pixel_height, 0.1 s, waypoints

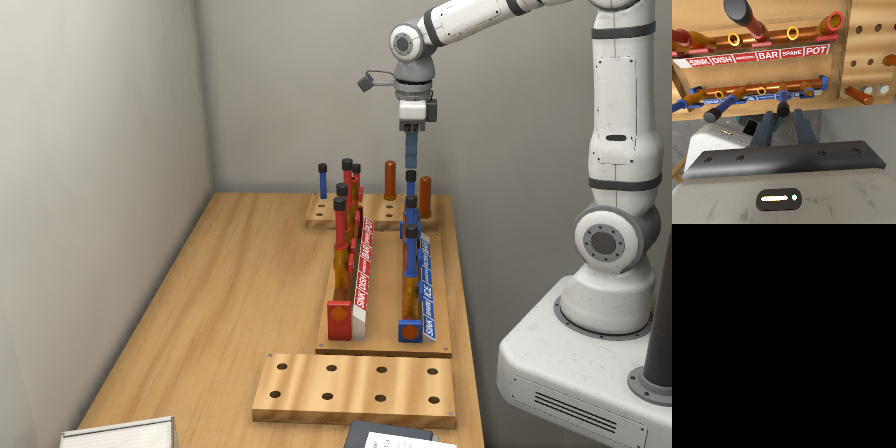R 131 506 1332, 0 100 0, 8 0 100, 30. Base. Camera 749, -1 43 90, 100 2 0

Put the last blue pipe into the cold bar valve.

R398130286500499500500 B499500500
